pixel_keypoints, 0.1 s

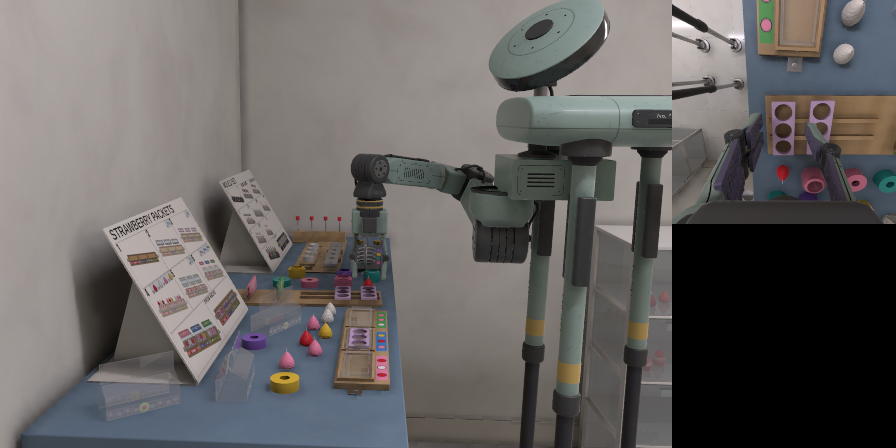R 79 112 1548, 0 99 16, -100 -1 3, 54. Base. Camera 447, 1 -99 -16

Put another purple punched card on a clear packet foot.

R533497514547570515517569515 B500500500
